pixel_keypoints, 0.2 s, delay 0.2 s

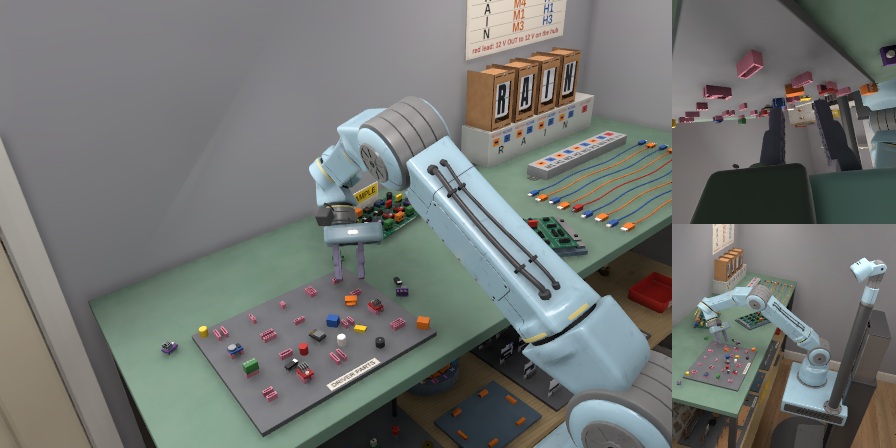R 11 89 952, 6 97 -24, 100 -8 -4, 28. Base. Camera 577, -8 -88 -47

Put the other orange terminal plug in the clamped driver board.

R502496495493593494519590493 B500500500
